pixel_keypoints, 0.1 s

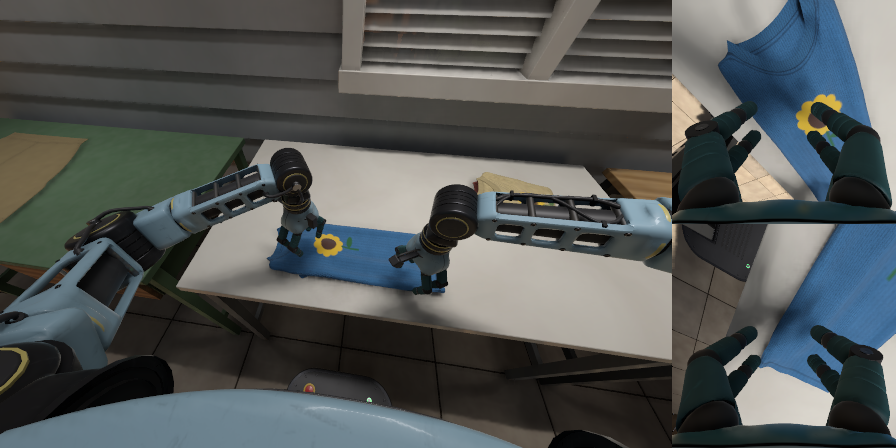R 186 118 529, -1 62 79, -37 -73 57, 54, tips 18 -35 131, 19 35 131, -19 35 131, -19 -35 131. L -83 40 587, 0 62 79, 62 -62 48, 55, tips 18 36 131, 19 -36 131, -19 -35 131, -19 35 131. Base. Head 8 52. Camera 579, 0 -61 -79

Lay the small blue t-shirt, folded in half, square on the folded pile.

R579528508575586516555552500i500500500m500500500r500500500 L475468518491502513466527519i500499500m500500500r500500500 B500500500
